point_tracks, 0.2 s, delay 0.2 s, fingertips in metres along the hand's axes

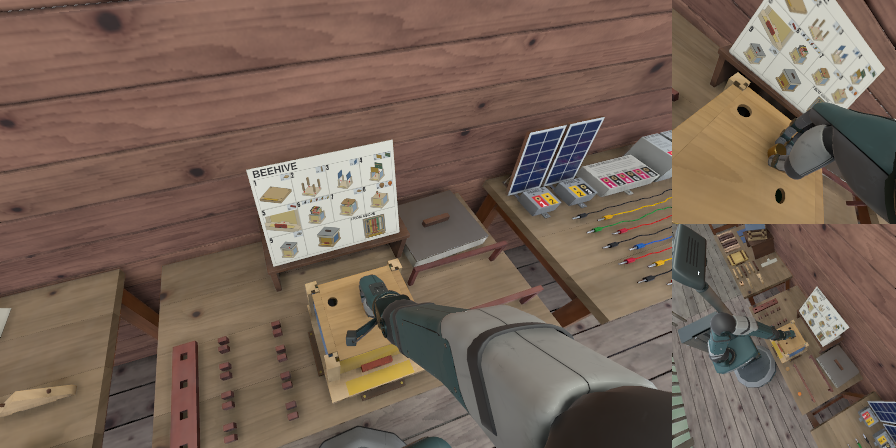R 76 195 702, 0 59 80, -17 -79 58, 12, tips 16 32 124, 20 62 125, 3 57 125. Base. Head 70 53. Camera 873, 0 -61 -79
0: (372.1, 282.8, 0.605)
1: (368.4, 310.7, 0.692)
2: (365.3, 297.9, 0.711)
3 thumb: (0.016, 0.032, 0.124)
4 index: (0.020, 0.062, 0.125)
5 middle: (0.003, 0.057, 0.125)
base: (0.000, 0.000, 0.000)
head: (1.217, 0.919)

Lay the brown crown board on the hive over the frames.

0: (372.0, 282.9, 0.606)
1: (369.2, 314.4, 0.688)
2: (364.4, 294.7, 0.717)
3 thumb: (0.016, 0.021, 0.124)
4 index: (0.020, 0.073, 0.125)
5 middle: (0.003, 0.067, 0.125)
